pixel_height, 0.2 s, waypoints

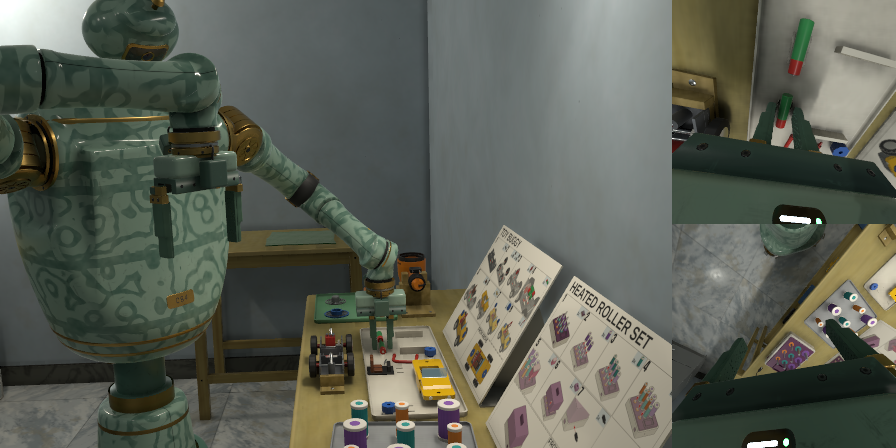R -194 182 941, 0 100 0, 63 0 78, 110. L 85 547 1506, 1 100 0, 100 -1 1, 24. Base. Camera 569, -1 17 98, 100 4 0

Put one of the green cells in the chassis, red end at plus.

R201240386 L381342022500500500486 B500500500
